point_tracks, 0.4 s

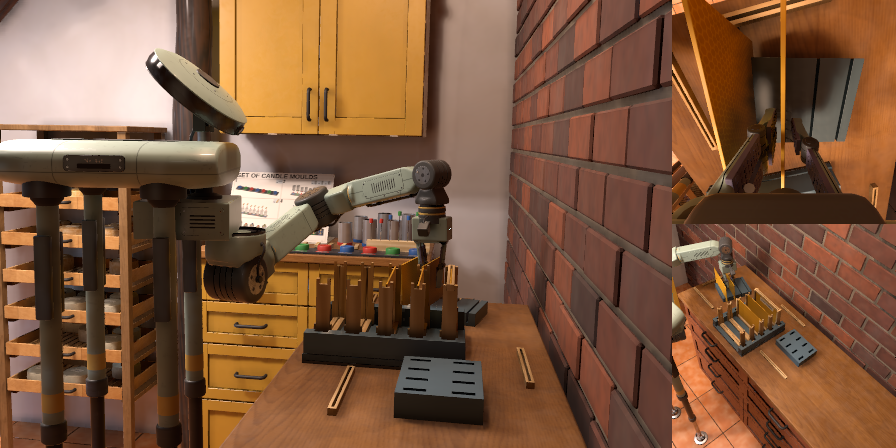R 226 130 1651, 2 99 11, 92 3 -39, 19. Base. Camera 411, 2 -99 -12
0: (431.2, 227.6, 1.638)
1: (423.3, 278.0, 1.659)
2: (439.5, 278.9, 1.643)
base: (0.000, 0.000, 0.000)

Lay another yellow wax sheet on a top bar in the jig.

0: (431.0, 240.6, 1.642)
1: (423.4, 290.8, 1.662)
2: (439.6, 291.8, 1.647)
